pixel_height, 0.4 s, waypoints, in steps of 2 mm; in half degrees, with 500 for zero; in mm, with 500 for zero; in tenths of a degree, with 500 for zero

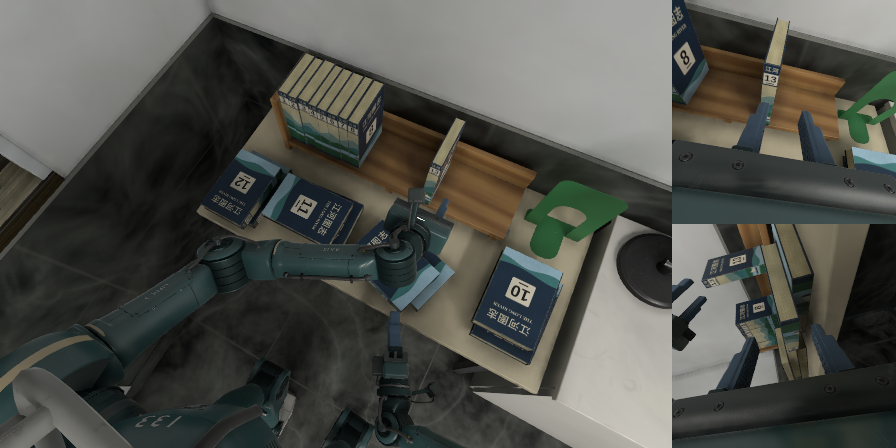R 68 885 128, 5 10 99, -1 99 -10, 62. L 143 711 336, 42 50 76, 87 1 -49, 36. Base. Camera 1695, -6 92 38, 100 7 0

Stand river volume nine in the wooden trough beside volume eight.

R392292404500500500500 L431199492 B500500500
